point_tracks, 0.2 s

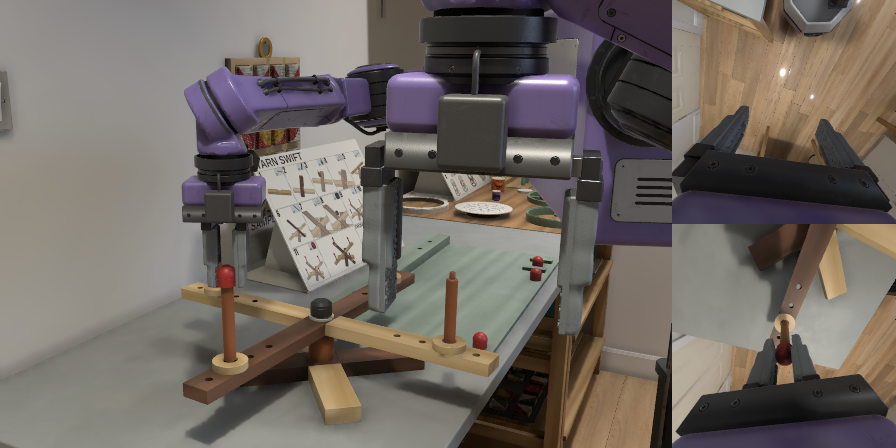R -136 64 887, -1 97 24, 100 1 -3, 23. L 78 41 402, -1 97 24, 95 8 -31, 94. Base. Camera 490, 0 -97 -24
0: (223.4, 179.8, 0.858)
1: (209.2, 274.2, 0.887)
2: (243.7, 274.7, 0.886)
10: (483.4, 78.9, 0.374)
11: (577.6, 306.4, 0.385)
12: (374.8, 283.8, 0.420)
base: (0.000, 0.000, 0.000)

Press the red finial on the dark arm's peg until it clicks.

0: (223.5, 181.9, 0.858)
1: (218.5, 276.3, 0.887)
2: (234.4, 276.5, 0.887)
10: (483.1, 78.9, 0.374)
11: (577.3, 306.4, 0.385)
12: (374.5, 283.8, 0.420)
